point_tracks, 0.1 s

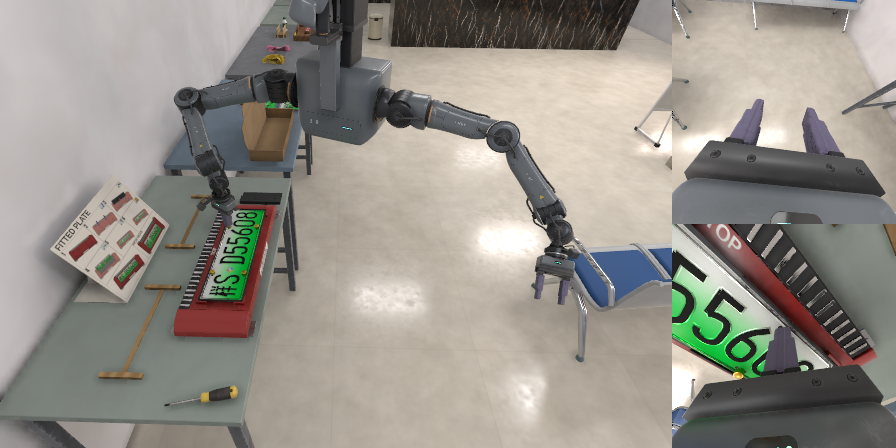R -435 -5 1533, 0 75 66, -81 -39 44, 0. L 651 225 1158, -25 95 -17, -95 -21 23, 56. Base. Camera 1100, 1 -76 -66
0: (221.5, 198.2, 1.454)
1: (228.9, 222.7, 1.529)
2: (225.5, 220.8, 1.537)
10: (554.6, 258.8, 1.178)
11: (535.2, 293.7, 1.167)
12: (562.0, 300.1, 1.150)
base: (0.000, 0.000, 0.000)

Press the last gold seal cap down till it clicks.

0: (221.4, 195.6, 1.448)
1: (232.1, 222.4, 1.514)
2: (221.9, 216.6, 1.540)
10: (555.0, 258.6, 1.177)
11: (535.5, 293.6, 1.166)
12: (562.4, 299.9, 1.149)
